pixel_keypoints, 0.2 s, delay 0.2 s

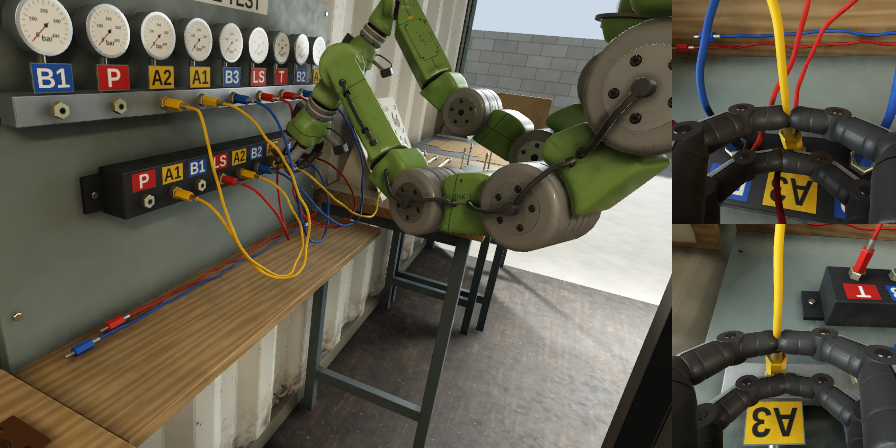R -8 -321 1112, -57 69 46, -35 30 -89, 0, tips 18 -10 130, 18 3 130, -18 5 133, -18 -5 133. L -99 -126 972, -44 60 67, -58 38 -72, 0, tips 18 10 130, 18 -5 131, -18 -6 133, -18 5 133. Base. Camera 452, 10 -93 -36

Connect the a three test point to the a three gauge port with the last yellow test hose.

R520244503493305504490306504t500510494i500484489m500478484r500521485 L472349504446413502452409502t500496498i500505497m500512494r500490495 B500500500
